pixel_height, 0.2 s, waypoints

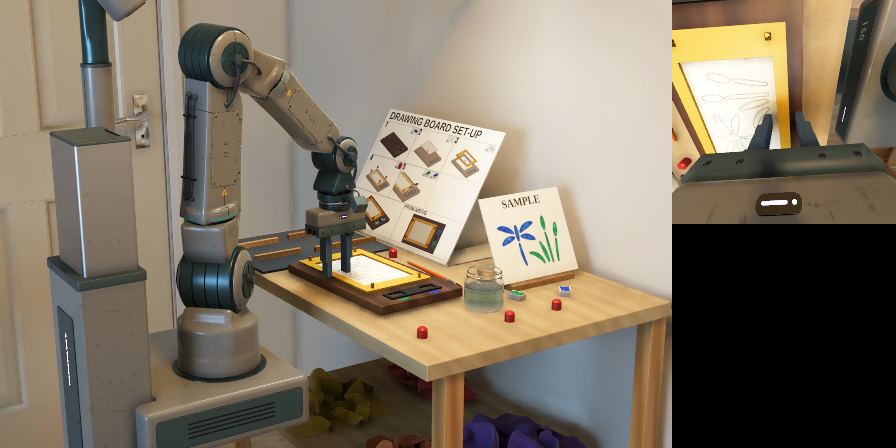R -5 589 1903, 0 100 1, -82 1 -58, 33. Base. Camera 631, 0 25 97, 100 1 0

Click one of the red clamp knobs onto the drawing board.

R356265066500454500500 B500500500
